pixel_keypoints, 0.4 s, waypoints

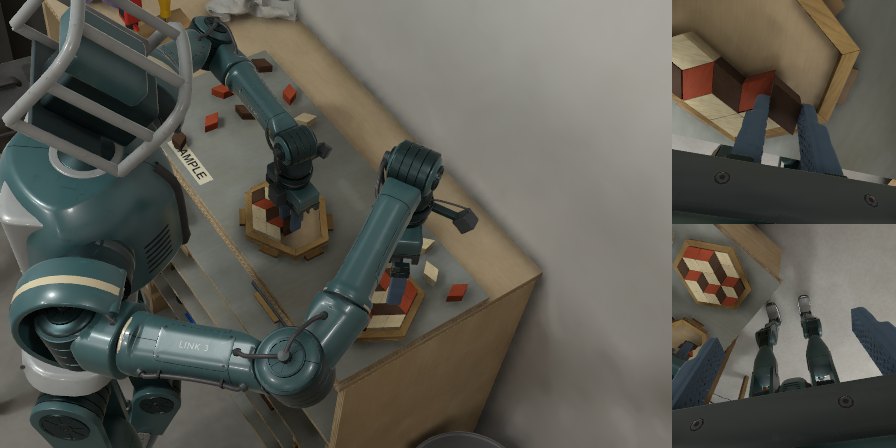R 85 58 1424, -8 63 77, -3 77 -63, 110. L -89 -10 1877, -8 62 78, 59 66 -46, 26. Base. Camera 1527, 8 -63 -77

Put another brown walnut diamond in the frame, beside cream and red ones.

R568480500 L458431500460503500449481499 B500500500
